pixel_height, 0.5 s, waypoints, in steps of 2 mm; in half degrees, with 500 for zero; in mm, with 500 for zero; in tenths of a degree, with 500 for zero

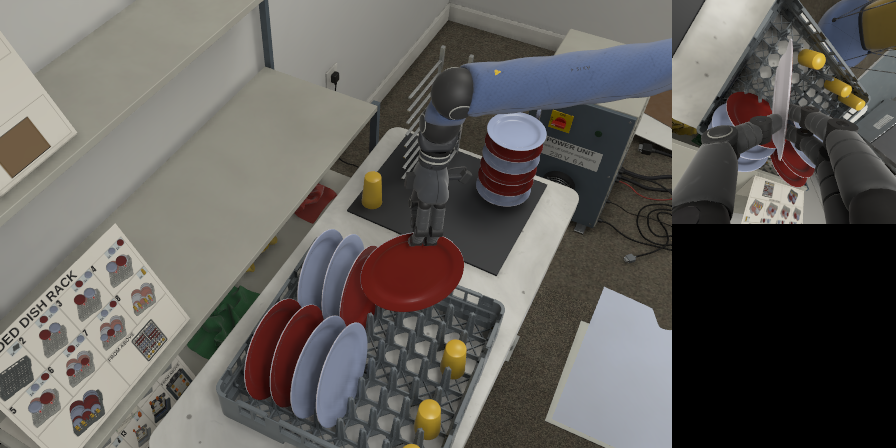R 164 1134 961, -9 97 -23, 16 -21 -96, 0, tips 0 -12 174, 15 8 177, -15 6 178. Base. Camera 2219, -1 75 66, 100 1 0

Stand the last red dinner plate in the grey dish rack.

R398232544512433503500t500517492i500480489m500477487 B500500500
